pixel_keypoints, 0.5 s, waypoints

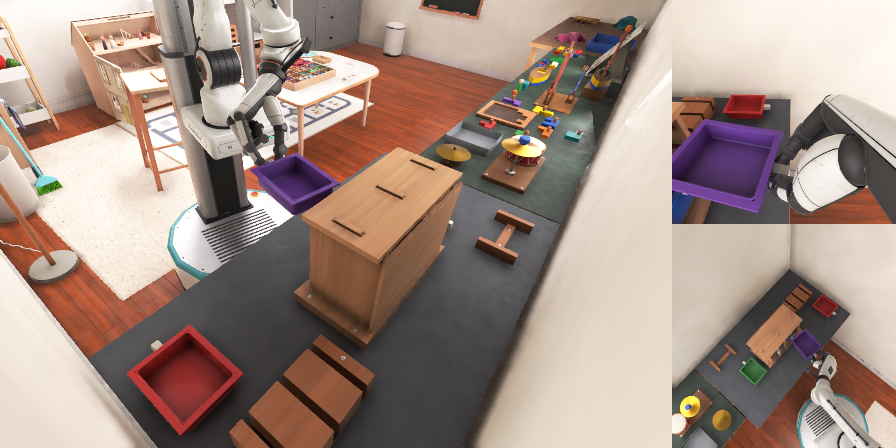R -143 -137 783, 29 93 23, -79 37 -49, 1, tips 22 51 175, 23 83 177, 9 64 89, -15 61 79, -31 60 72. Base. Camera 632, 6 -75 -66

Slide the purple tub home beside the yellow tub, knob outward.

R427334491448413486443416490t503518494i502483493m500499500r500500500l501500500 B500500500
